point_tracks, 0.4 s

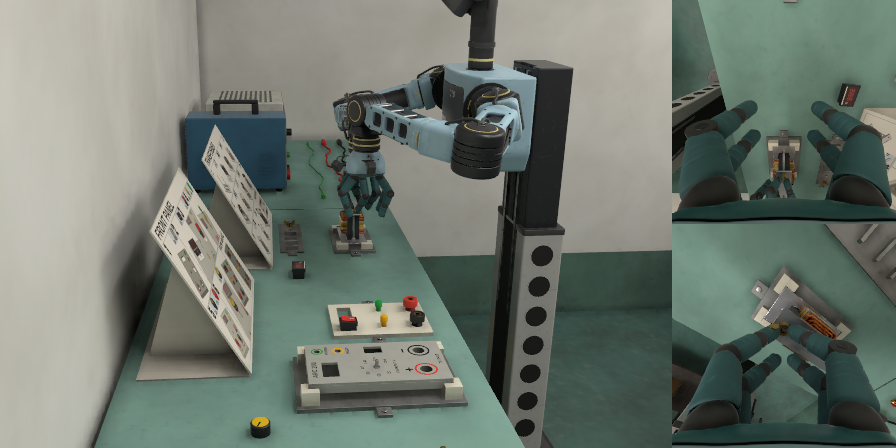R 59 -48 1831, -1 95 31, -68 -23 69, 7, tips 18 -12 131, 19 11 131, -19 11 130, -19 -11 131. L 64 -33 1626, -1 95 31, -100 2 -9, 55, tips 19 36 131, 19 -35 131, -19 -35 131, -19 36 131. Base. Camera 635, 1 -95 -31
0: (359.4, 156.9, 1.793)
1: (362.3, 205.1, 1.821)
2: (354.8, 202.8, 1.840)
3: (0.018, -0.012, 0.131)
4: (0.019, 0.011, 0.131)
5: (-0.019, 0.011, 0.130)
6: (-0.019, -0.011, 0.131)
10: (365.1, 155.0, 1.588)
11: (346.9, 208.2, 1.622)
12: (380.5, 207.7, 1.629)
13: (0.019, 0.036, 0.131)
14: (0.019, -0.035, 0.131)
15: (-0.019, -0.035, 0.131)
16: (-0.019, 0.036, 0.131)
base: (0.000, 0.000, 0.000)

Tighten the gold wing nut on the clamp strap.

0: (359.7, 157.0, 1.794)
1: (365.6, 206.1, 1.814)
2: (352.0, 201.9, 1.848)
3: (0.018, -0.024, 0.131)
4: (0.019, 0.024, 0.132)
5: (-0.019, 0.024, 0.132)
6: (-0.019, -0.024, 0.132)
10: (365.2, 155.0, 1.589)
11: (346.8, 208.1, 1.622)
12: (380.8, 207.6, 1.629)
14: (0.019, -0.036, 0.131)
15: (-0.019, -0.036, 0.131)
